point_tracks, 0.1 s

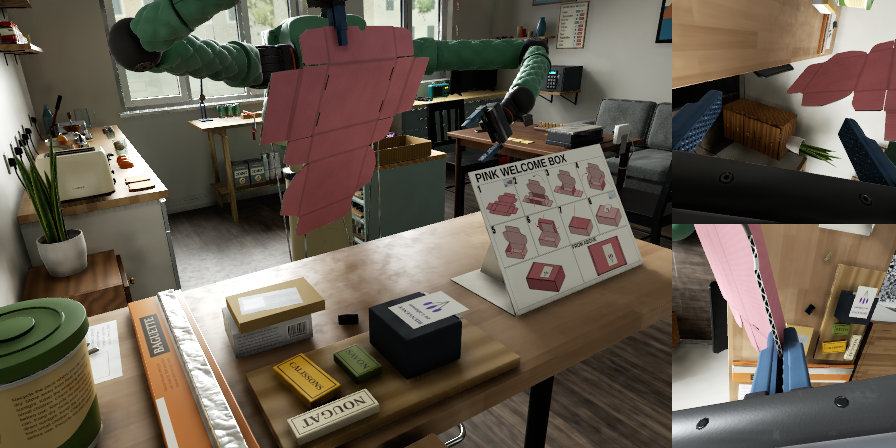R 9 -380 977, 15 95 27, 74 7 -67, 2. L 401 -236 1369, -72 64 -26, -52 -75 -41, 110. Base. Camera 526, -5 -93 -36
0: (330.3, -24.5, 0.945)
1: (335.2, 40.0, 0.985)
2: (343.3, 37.9, 0.970)
10: (500.0, 117.3, 1.401)
11: (464.7, 122.6, 1.343)
12: (482.6, 159.6, 1.396)
base: (0.000, 0.000, 0.000)

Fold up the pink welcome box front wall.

0: (336.1, -24.4, 0.958)
1: (341.9, 39.2, 0.998)
2: (350.5, 37.2, 0.988)
10: (500.0, 117.3, 1.401)
11: (464.7, 122.5, 1.342)
12: (482.6, 159.6, 1.395)
